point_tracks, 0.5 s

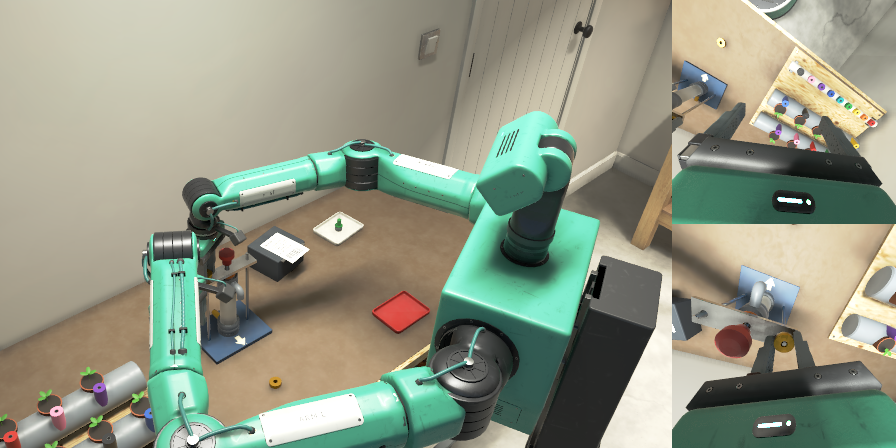R -296 112 1642, -7 79 61, -32 56 -77, 28. L -283 211 1323, -7 79 61, -41 54 -74, 110. Base. Camera 1346, 7 -79 -61
0: (203.2, 230.8, 1.569)
1: (210.1, 265.8, 1.660)
2: (200.5, 278.7, 1.624)
10: (176.4, 290.2, 1.250)
11: (159.9, 362.0, 1.275)
12: (200.2, 315.6, 1.371)
base: (0.000, 0.000, 0.000)

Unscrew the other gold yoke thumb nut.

0: (203.0, 230.7, 1.569)
1: (211.5, 263.3, 1.667)
2: (199.3, 280.5, 1.619)
10: (176.6, 290.2, 1.250)
11: (159.9, 361.9, 1.275)
12: (200.2, 315.6, 1.371)
